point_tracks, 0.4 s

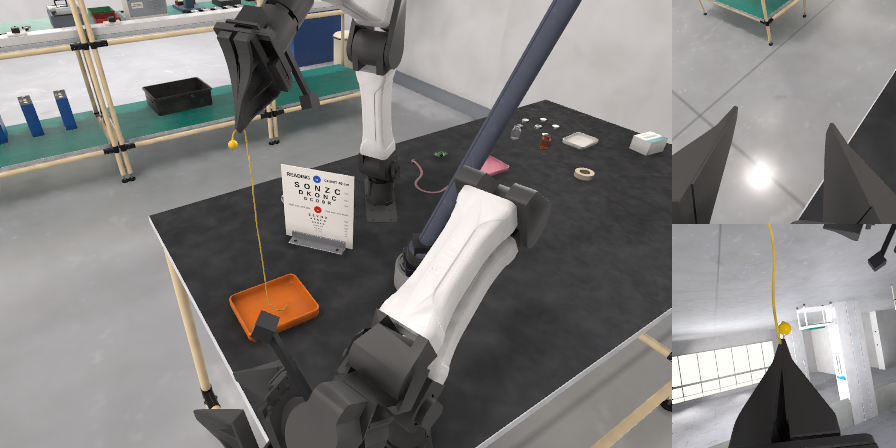R -125 -133 625, -42 86 -29, 87 29 -40, 0. L -137 207 571, -86 22 46, 40 -28 87, 75. Camera 603, 0 -82 -57
0: (281.8, 55.1, 0.661)
1: (235.0, 121.4, 0.629)
2: (246.9, 124.5, 0.621)
10: (304.1, 387.3, 0.516)
11: (244.4, 371.5, 0.613)
12: (196.9, 418.5, 0.530)

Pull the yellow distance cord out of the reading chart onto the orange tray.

0: (282.8, 85.7, 0.709)
1: (245.9, 155.1, 0.694)
2: (256.8, 158.2, 0.686)
10: (304.3, 387.3, 0.516)
11: (244.5, 371.6, 0.613)
12: (197.1, 418.6, 0.530)
